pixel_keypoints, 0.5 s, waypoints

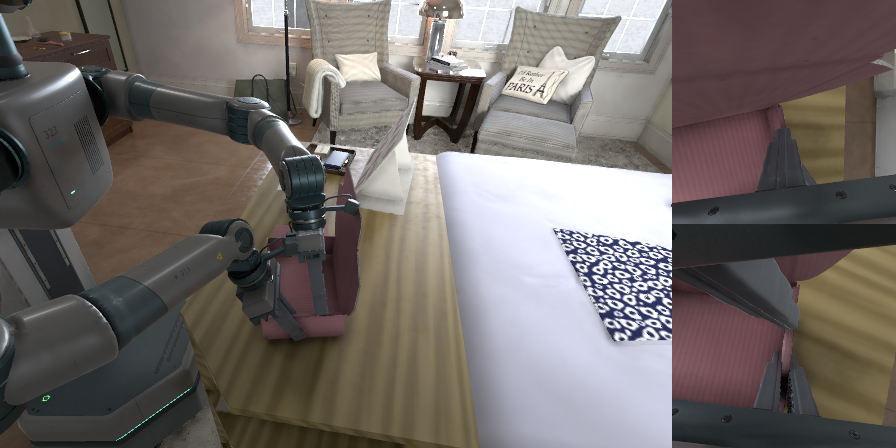R -77 215 756, 39 72 57, 9 59 -80, 9. L -29 163 732, 12 96 24, 5 24 -97, 0. Base. Camera 641, 4 -81 -59

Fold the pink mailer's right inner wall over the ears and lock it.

R433604504462652499462664508 L474506521481593532481586531 B500500499
